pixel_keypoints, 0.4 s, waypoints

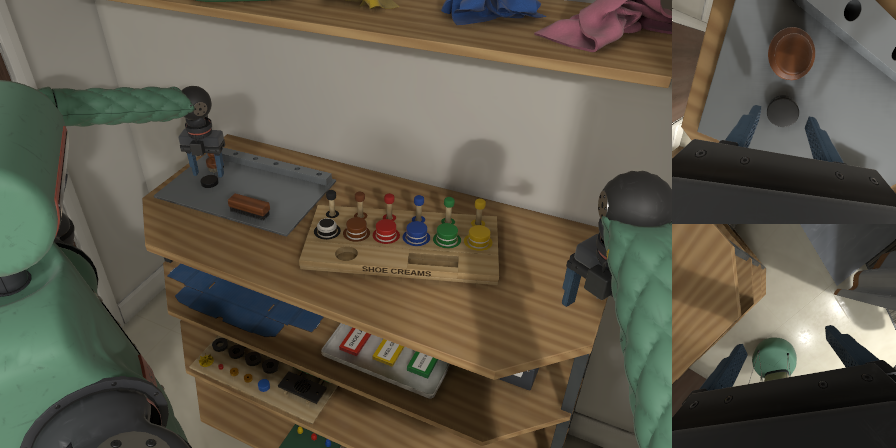R 391 142 923, 5 79 61, 54 49 -68, 110. L -355 -146 1747, 5 79 61, 98 7 -17, 63. Camera 1773, -5 -79 -61

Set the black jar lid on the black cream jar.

R781550500 L365377508
